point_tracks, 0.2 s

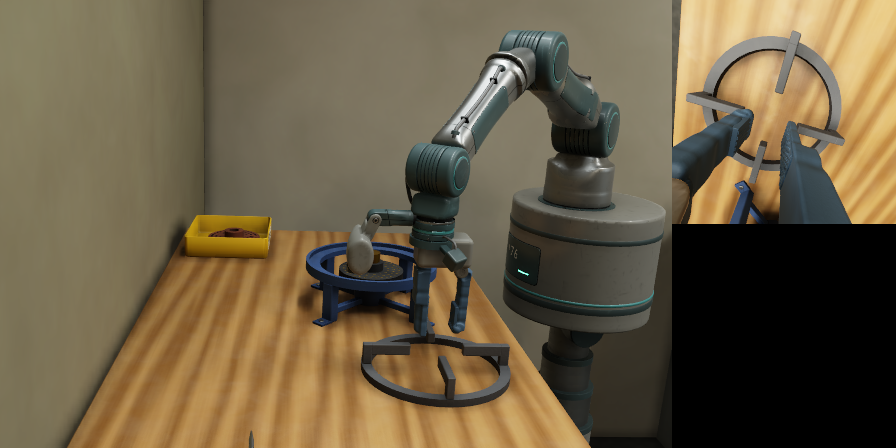R 140 159 1143, -4 97 26, -100 -2 -8, 39. Camera 522, 4 -96 -26
0: (430.3, 251.4, 1.112)
1: (442.8, 324.7, 1.145)
2: (405.8, 324.2, 1.140)

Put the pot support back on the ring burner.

0: (430.2, 256.3, 1.115)
1: (442.6, 329.3, 1.148)
2: (405.7, 328.8, 1.143)
